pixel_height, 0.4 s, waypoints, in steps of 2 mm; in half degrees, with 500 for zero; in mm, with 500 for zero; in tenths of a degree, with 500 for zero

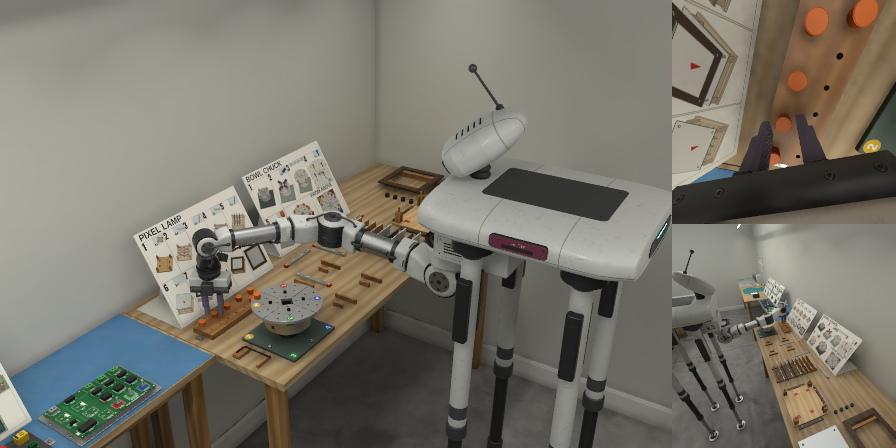R -378 1161 1781, 1 100 0, 99 -1 -10, 30. Base. Camera 2063, -1 45 89, 100 2 0

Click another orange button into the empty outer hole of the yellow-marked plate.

R213311448500500500470 B500500500
